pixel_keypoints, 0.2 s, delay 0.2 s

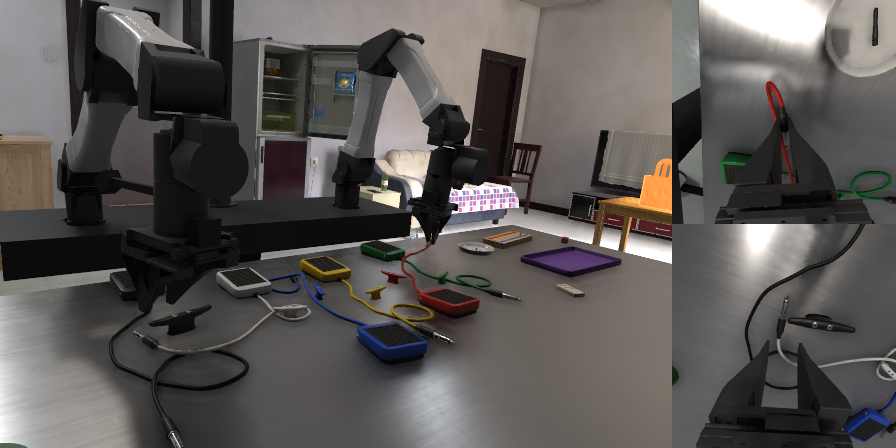R -210 87 576, -8 97 21, 60 -12 79, 33. L 213 33 1095, -17 96 20, 86 25 -44, 9. Camera 1088, 7 -97 -22

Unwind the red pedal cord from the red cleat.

R322459500301618500341601500 L606454503601534502593531499
